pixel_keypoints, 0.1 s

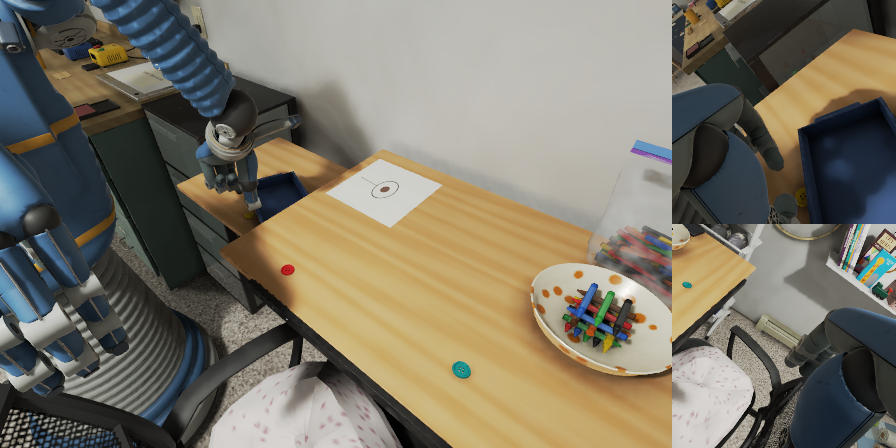R -298 78 409, 3 76 65, 72 43 -54, 154, tips 26 -17 196, 37 167 199, 7 168 200, -22 168 194. L -230 -64 912, 4 75 66, 61 50 -62, 19, tips 29 -44 176, 31 -107 178, 11 -70 120, -18 -64 107. Camera 1371, -4 -76 -65

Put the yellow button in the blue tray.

R167476499212547499263671499 L394404501409471503403460504t500500500i500500500m500500500r500500500
